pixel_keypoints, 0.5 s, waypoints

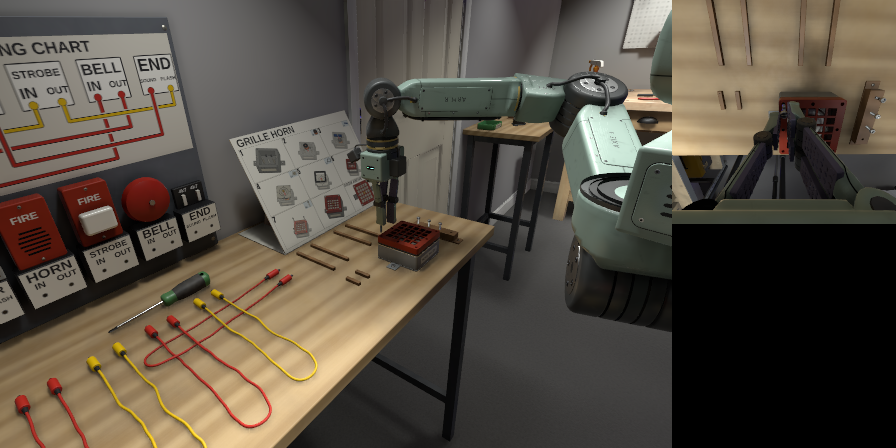R 104 -18 806, 7 89 44, 65 -38 65, 8. Base. Camera 449, -6 -90 -44

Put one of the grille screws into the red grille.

R545413504544494507549489501
